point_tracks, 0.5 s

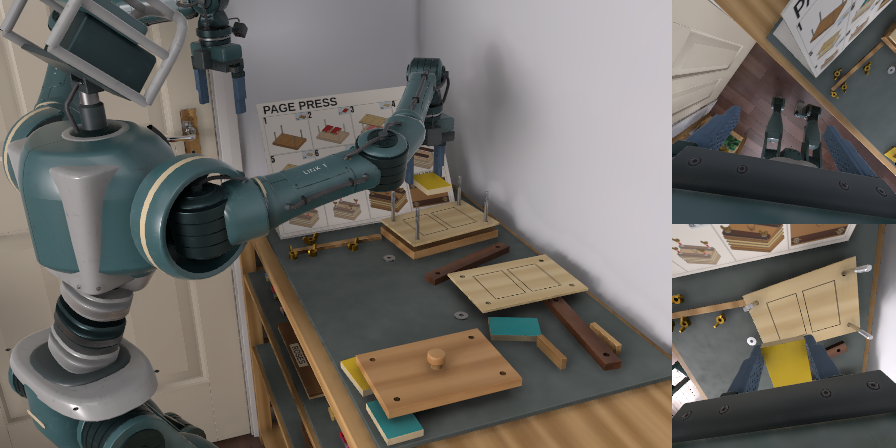R 179 -100 1469, 3 90 43, 94 -17 31, 53. L -235 -250 1479, 4 90 43, 72 27 -63, 110. Base. Camera 708, -4 -90 -43
0: (423.9, 117.5, 1.418)
1: (406.3, 177.0, 1.458)
2: (438.4, 171.5, 1.480)
10: (214.2, 42.5, 1.427)
11: (241.1, 106.6, 1.438)
12: (201.6, 96.4, 1.520)
base: (0.000, 0.000, 0.000)

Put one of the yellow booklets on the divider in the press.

0: (416.9, 141.3, 1.476)
1: (401.9, 198.3, 1.514)
2: (430.0, 191.8, 1.540)
